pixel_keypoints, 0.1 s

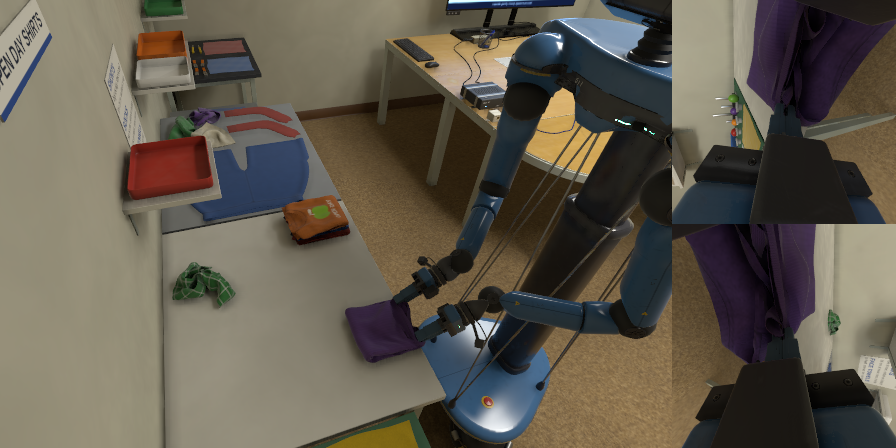R 194 235 1214, -84 54 7, -43 -57 -71, 4. L 243 321 1122, -86 49 13, 42 53 74, 4. Base. Camera 1023, 3 -73 -68

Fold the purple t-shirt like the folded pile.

R594580501563612499561609504 L621636503584665499583664505 B500500500
